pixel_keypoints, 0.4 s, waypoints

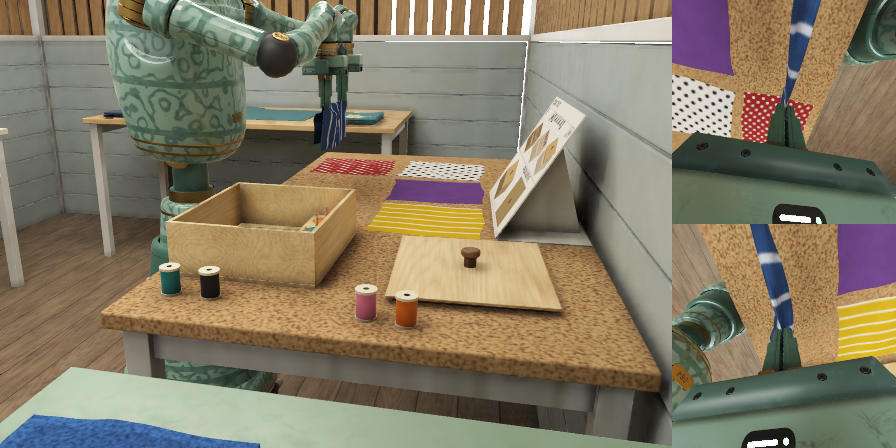R -27 -318 1604, 1 96 29, 97 5 -23, 2. L 18 -368 1769, 1 96 29, -97 -7 24, 2. Base. Camera 1202, 0 -96 -29

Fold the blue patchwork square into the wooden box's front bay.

R488249500484319501495319500 L505246500503310500508310501 B500474500
